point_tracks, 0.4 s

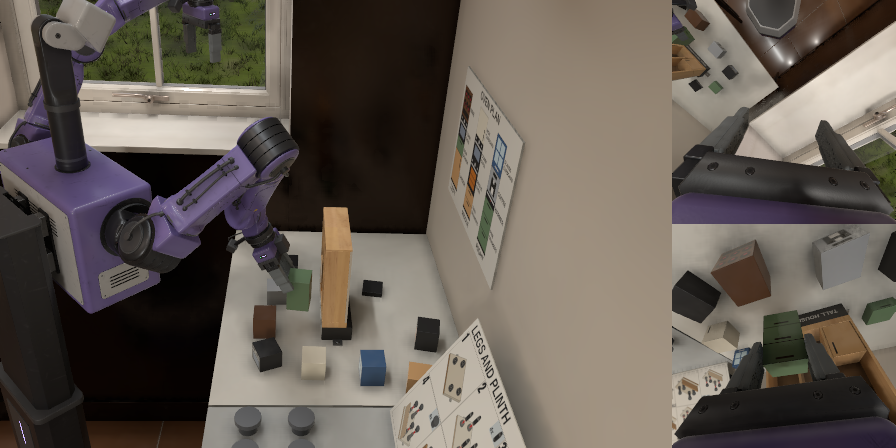R -115 134 1574, 45 78 43, 8 -51 85, 56. L -346 -446 1687, -5 86 51, -72 -39 57, 94. Base. Camera 1069, 5 -86 -51
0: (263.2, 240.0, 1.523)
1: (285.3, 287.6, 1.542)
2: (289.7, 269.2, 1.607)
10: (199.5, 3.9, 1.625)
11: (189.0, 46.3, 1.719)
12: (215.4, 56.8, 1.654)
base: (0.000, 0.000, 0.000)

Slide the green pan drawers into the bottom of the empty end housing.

0: (269.6, 247.6, 1.512)
1: (292.1, 294.3, 1.534)
2: (296.2, 278.2, 1.590)
10: (199.5, 4.0, 1.625)
11: (189.0, 46.3, 1.720)
12: (215.4, 56.8, 1.654)
